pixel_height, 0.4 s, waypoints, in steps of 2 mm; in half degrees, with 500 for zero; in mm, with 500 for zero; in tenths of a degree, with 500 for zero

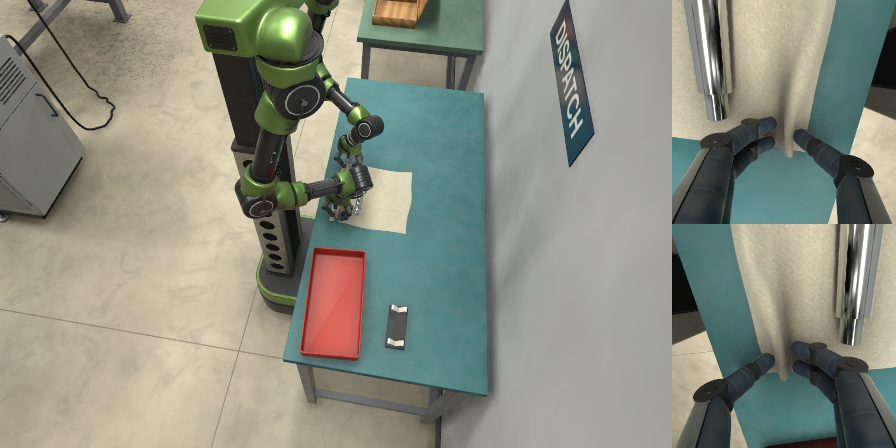R 11 1325 858, 1 100 0, 98 -1 -19, 18, tips 0 -19 145, 12 16 147, -12 16 146. L 55 1325 1085, 0 100 0, -98 0 19, 18, tips 0 19 145, 12 -16 147, -12 -17 147. Base. Camera 2192, 0 85 52, 100 0 0

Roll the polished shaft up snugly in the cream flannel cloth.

R338214432500500500488t500505500i500493500m500494500 L349165433500500500486t500493500i500509500m500508500 B500500500
